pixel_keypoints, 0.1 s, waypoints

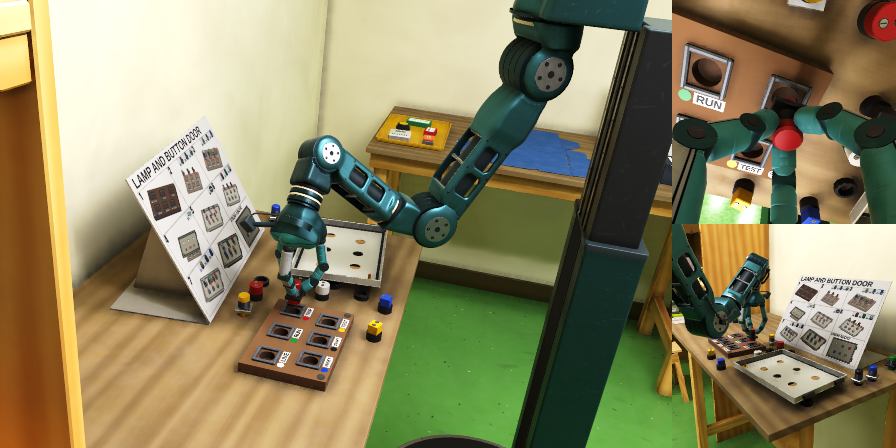R -76 111 1228, -9 91 41, 39 -35 85, 15, tips 0 -13 152, 15 9 152, -15 9 152. Base. Camera 696, 9 -90 -42

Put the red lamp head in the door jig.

R462504501455596505459589496t500513493i482490489m518490489 B500500499
